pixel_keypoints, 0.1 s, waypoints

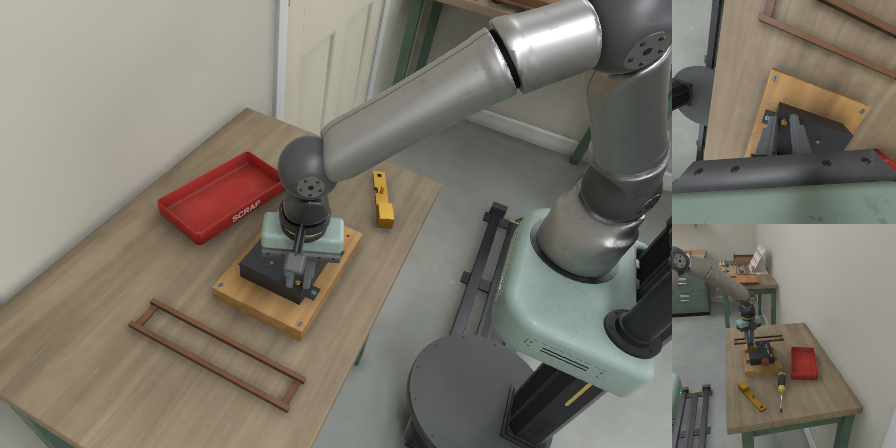R -58 85 729, -12 69 72, -99 -9 -8, 15. Camera 665, 12 -69 -72

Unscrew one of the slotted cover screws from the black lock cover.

R467501500468580499456579500
